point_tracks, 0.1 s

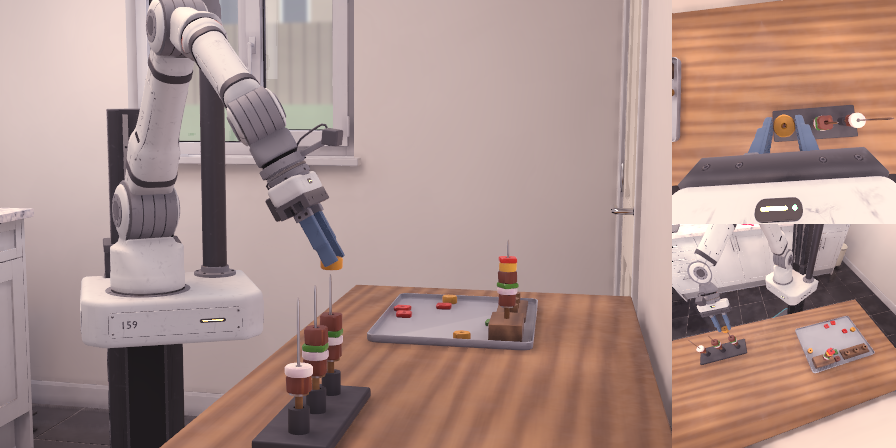R -7 43 1373, 48 88 0, -24 13 -96, 31. Base. Camera 432, 0 -99 -12
0: (290.1, 179.5, 1.373)
1: (334.6, 250.6, 1.398)
2: (325.9, 256.2, 1.348)
base: (0.000, 0.000, 0.000)

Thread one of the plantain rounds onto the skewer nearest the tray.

0: (290.1, 188.3, 1.376)
1: (334.5, 259.1, 1.399)
2: (326.2, 264.8, 1.351)
